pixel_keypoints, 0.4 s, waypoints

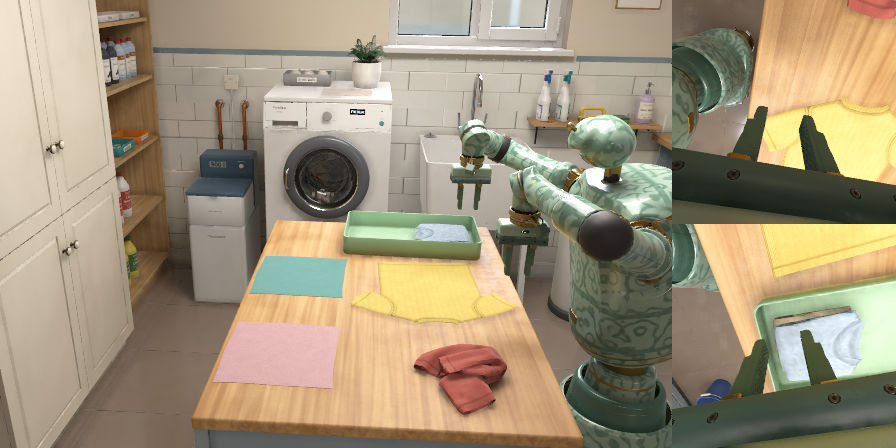R 391 -56 1850, -1 93 36, -100 -2 3, 36. L 427 109 1470, -2 93 36, -100 -4 4, 36. Base. Camera 778, 1 -93 -36

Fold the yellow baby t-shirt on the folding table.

R632440481638500481619499480 L680509565663575563685576564 B500500500
